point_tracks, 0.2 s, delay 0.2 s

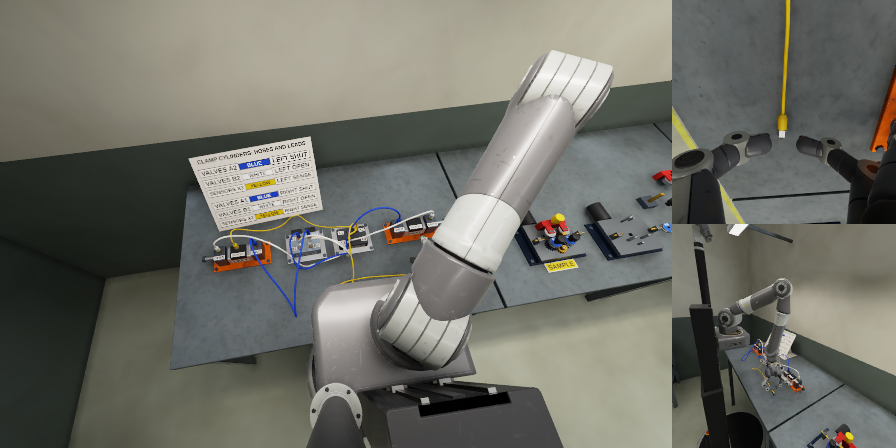R 355 165 973, 16 45 88, 0 -89 46, 27, tips 0 -26 158, 30 124 157, 0 24 160, -30 123 159. Base. Head -7 62. Camera 983, 0 -47 -88
0: (441.6, 258.3, 0.868)
1: (436.6, 276.3, 0.963)
2: (434.3, 263.4, 0.984)
3: (0.000, -0.026, 0.158)
4: (0.030, 0.124, 0.157)
5: (0.000, 0.024, 0.160)
6: (-0.030, 0.123, 0.159)
base: (0.000, 0.000, 0.000)
head: (-0.127, 1.082)

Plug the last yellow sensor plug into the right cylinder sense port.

0: (441.0, 259.2, 0.873)
1: (436.1, 276.9, 0.968)
2: (433.8, 264.1, 0.989)
4: (0.030, 0.125, 0.157)
6: (-0.030, 0.125, 0.156)
head: (-0.130, 1.081)
